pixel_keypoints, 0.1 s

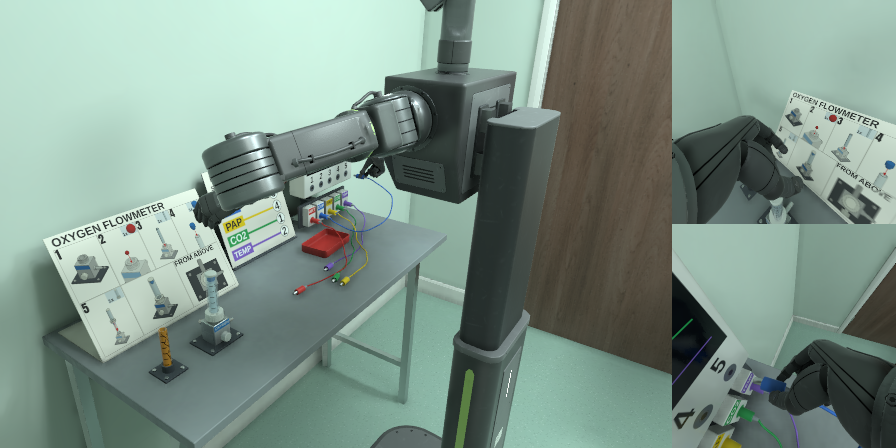R 99 -178 1834, -65 70 31, 52 10 85, 5, tips 13 27 104, 15 51 105, 5 38 53, -8 35 47, -18 35 43. L -274 -15 1087, -31 47 83, 88 -18 43, 21, tips 13 -16 104, 13 -63 106, 5 -36 62, -8 -34 55, -18 -33 50. Base. Camera 736, 1 -92 -40

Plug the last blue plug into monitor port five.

R546391501524426503526427498t502516495i501485494m500500500r500499500l501499501 L381445500383486499368491501t500500500i500500499m500499500r500500500l500500500 B500500500
